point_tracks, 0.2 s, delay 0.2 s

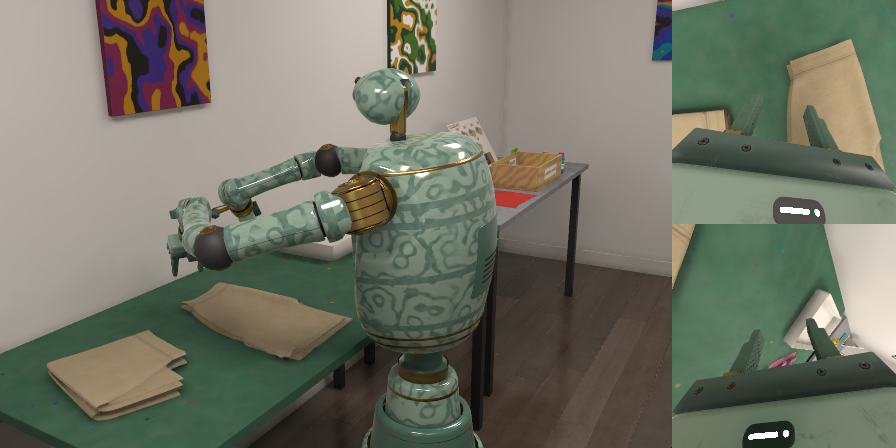R -256 19 2112, 16 53 83, -40 -74 54, 60. L -397 120 1825, -22 71 67, 89 -14 44, 58. Base. Camera 764, -3 -96 -27
0: (241.9, 208.0, 2.012)
1: (256.7, 238.8, 2.091)
2: (248.0, 219.7, 2.134)
10: (190.4, 236.9, 1.744)
11: (200.9, 265.4, 1.842)
12: (172.2, 270.3, 1.808)
base: (0.000, 0.000, 0.000)

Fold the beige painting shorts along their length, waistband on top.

0: (241.7, 208.0, 2.012)
1: (256.6, 238.9, 2.090)
2: (247.9, 219.7, 2.134)
10: (190.3, 236.9, 1.744)
11: (200.9, 265.4, 1.842)
12: (172.1, 270.4, 1.807)
base: (0.012, 0.007, -0.127)
